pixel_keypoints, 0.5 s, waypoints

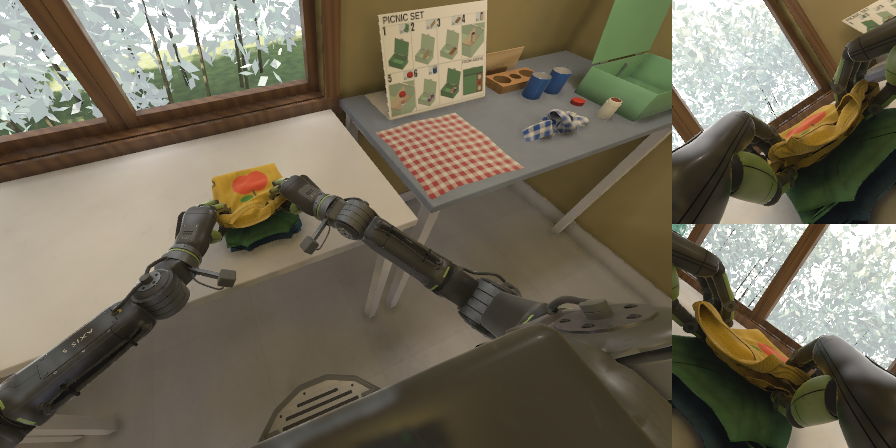R -138 -51 663, -55 16 82, -56 -80 -22, 6, tips 17 42 122, 21 64 126, 4 63 125, -13 59 122, -27 59 109. L -256 -7 626, 10 -9 99, 2 100 9, 6, tips 16 -41 122, 21 -63 125, 4 -61 125, -12 -57 122, -28 -59 109. Base. Head -20 52. Camera 546, 0 -61 -79

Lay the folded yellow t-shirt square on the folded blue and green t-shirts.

R463446502451482508433450495t498469502i500513500m500514500r500518500l499519500 L358497500391512503390468497t499528502i500487500m500485500r500482500l500480500 B500500500
